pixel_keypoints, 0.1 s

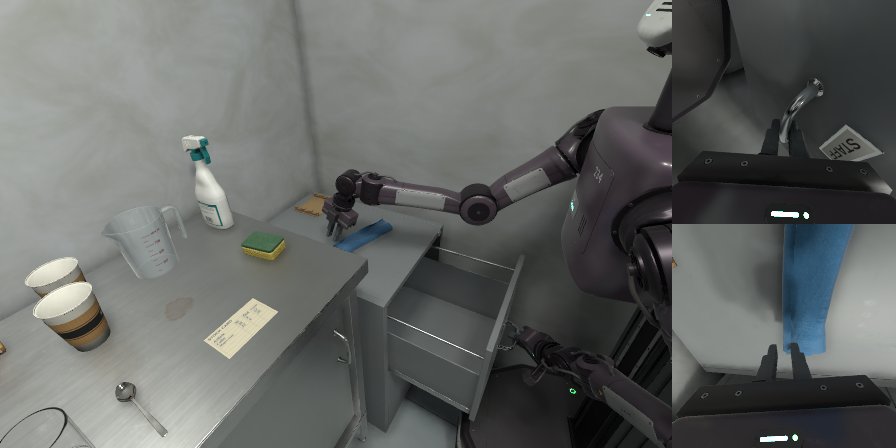R -11 39 1094, -24 77 59, 72 55 -43, 18. L 543 346 992, -10 6 99, -64 -77 -2, 12. Base. Camera 1401, -9 -84 -54

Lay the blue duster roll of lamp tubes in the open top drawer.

R506472500488505507505525493 L705689500674665500679673500 B500500500
